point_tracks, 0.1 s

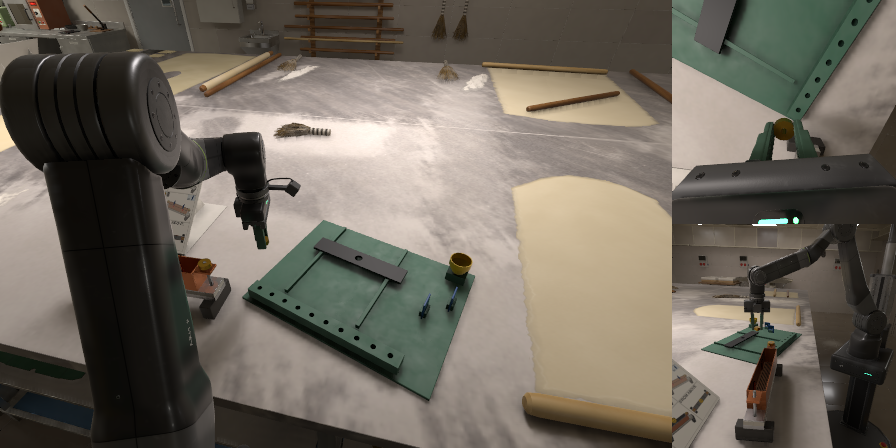R -175 37 788, 1 79 61, 6 61 -79, 25. Base. Camera 677, 0 -79 -61
0: (253.6, 196.0, 0.715)
1: (262.6, 232.5, 0.806)
2: (260.3, 244.7, 0.771)
base: (0.000, 0.000, 0.000)

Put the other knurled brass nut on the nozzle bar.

0: (228.2, 192.6, 0.712)
1: (237.7, 233.0, 0.793)
2: (238.3, 238.2, 0.777)
